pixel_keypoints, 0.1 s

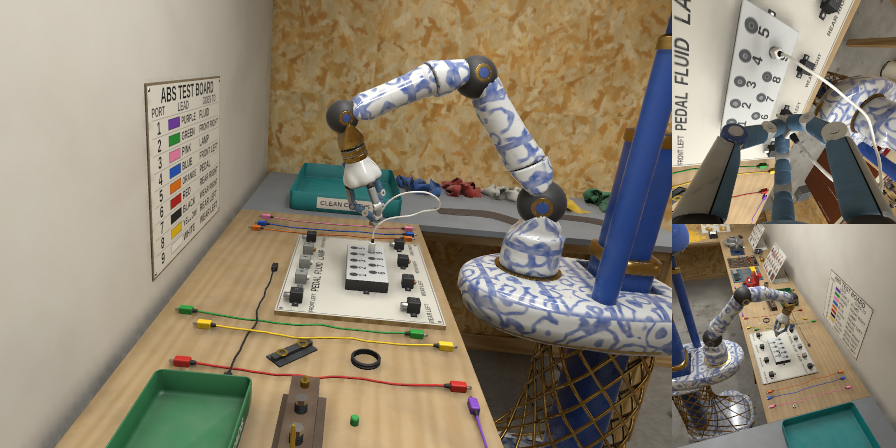R 94 -20 1196, 32 87 37, 93 -21 -30, 6, tips 0 -7 143, 12 5 145, -12 4 146. Base. Camera 516, 8 -95 -31

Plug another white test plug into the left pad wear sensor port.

R544431475556502469569494472t500511494i470489479m531490478 B500500500
